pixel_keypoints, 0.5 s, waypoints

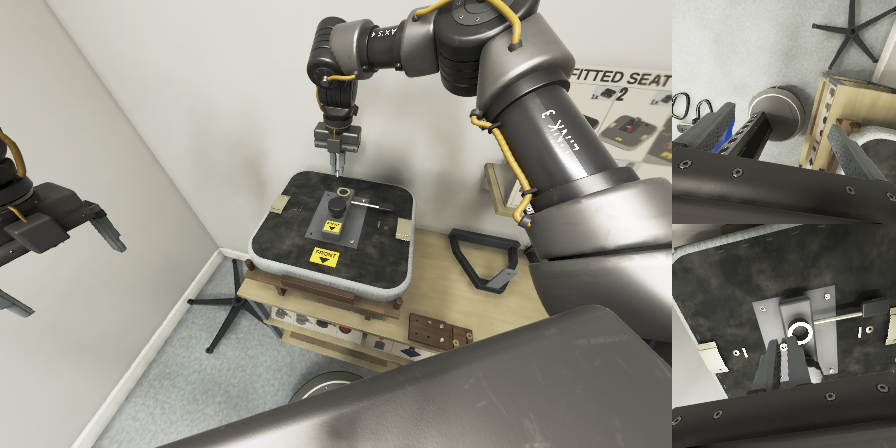R 4 -155 634, 0 65 76, 97 18 -15, 10. L -388 71 332, -9 74 66, 33 -61 72, 110. Base. Head -15 50. Camera 753, 0 -64 -77

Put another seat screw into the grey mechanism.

R490383620488434602494435605 L166476498284527499178628499
